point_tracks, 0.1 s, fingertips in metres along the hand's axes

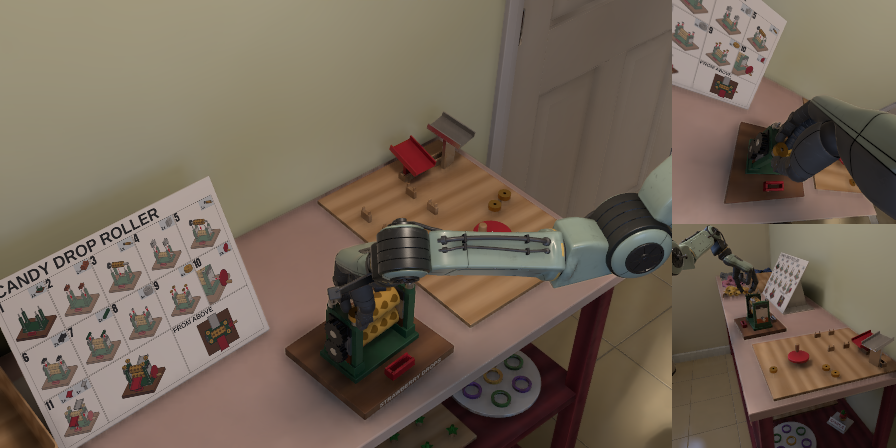R 35 140 1644, 0 75 66, -33 -62 71, 24, tips 20 36 148, 31 79 150, 8 78 150, -14 52 67. Base. Camera 1358, 0 -75 -66
0: (357.4, 255.7, 1.565)
1: (361.4, 319.9, 1.629)
2: (352.1, 301.4, 1.660)
3 thumb: (0.020, 0.036, 0.148)
4 index: (0.031, 0.079, 0.150)
5 middle: (0.008, 0.078, 0.150)
6 ring: (-0.014, 0.052, 0.067)
base: (0.000, 0.000, 0.000)

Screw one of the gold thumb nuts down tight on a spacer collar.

0: (357.6, 255.6, 1.567)
1: (365.8, 318.7, 1.632)
2: (347.9, 302.0, 1.660)
3 thumb: (0.020, 0.035, 0.148)
5 middle: (0.008, 0.079, 0.150)
6 ring: (-0.014, 0.051, 0.068)
